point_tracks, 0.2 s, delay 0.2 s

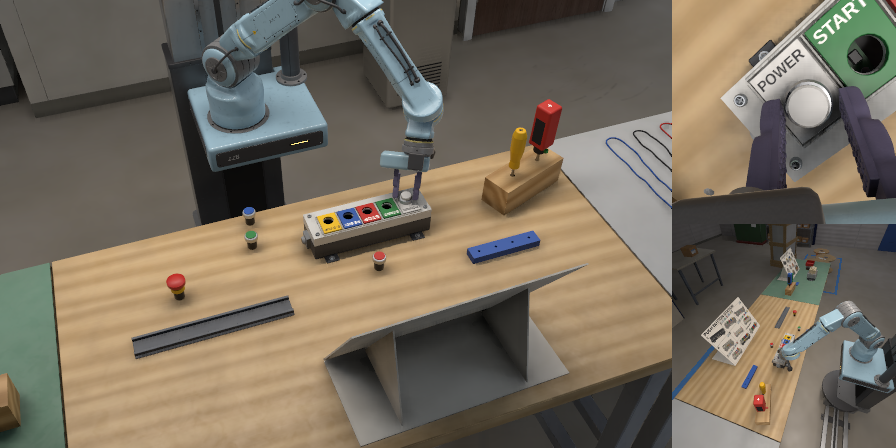R 169 -66 1602, -8 97 23, -98 -12 15, 32. Base. Camera 1170, -2 -71 -70
0: (418.2, 138.4, 1.574)
1: (424.0, 194.4, 1.598)
2: (400.3, 191.6, 1.606)
base: (0.000, 0.000, 0.000)

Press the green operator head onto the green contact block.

0: (418.4, 135.6, 1.568)
1: (424.2, 191.7, 1.592)
2: (400.4, 189.0, 1.600)
